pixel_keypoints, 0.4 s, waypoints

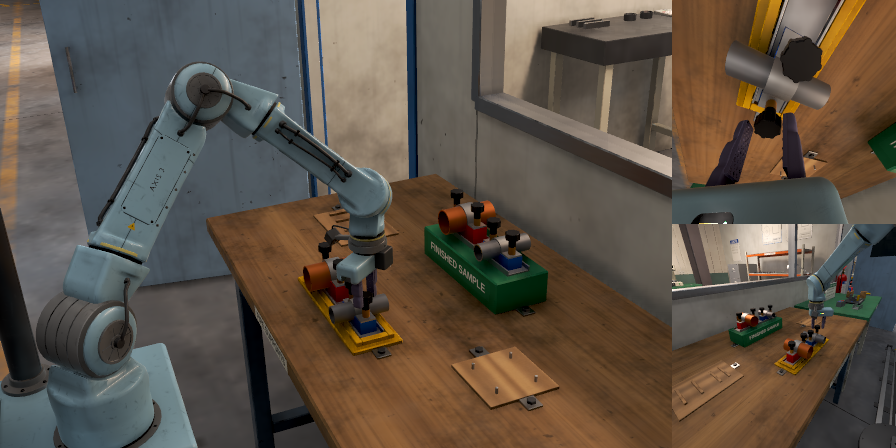R 63 124 1390, 6 91 41, 54 -37 75, 37. Base. Camera 774, -6 -91 -41

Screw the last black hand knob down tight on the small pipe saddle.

R521510502530608499518588504 B500500500
